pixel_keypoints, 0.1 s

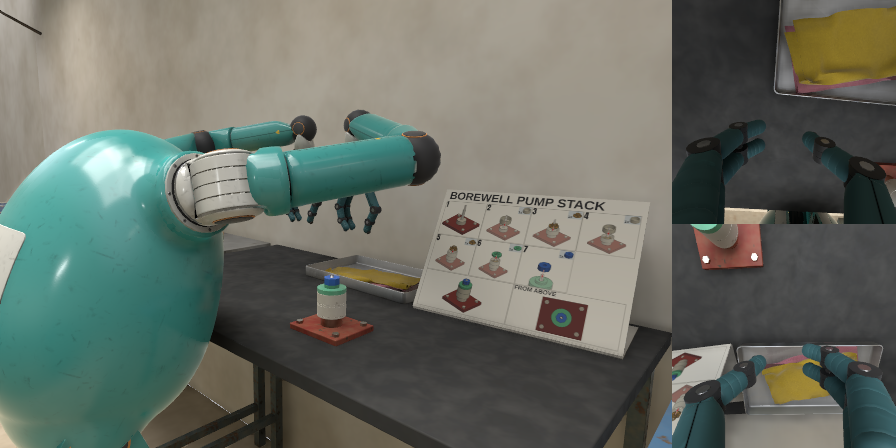R 53 3 1135, -1 99 16, -73 -12 68, 39, tips 0 -28 146, 12 28 147, -12 28 147. L -90 -20 1295, -2 99 16, 73 12 -67, 40, tips 0 29 145, 12 -28 147, -12 -28 147. Base. Camera 356, 1 -99 -15

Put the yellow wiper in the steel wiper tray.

done
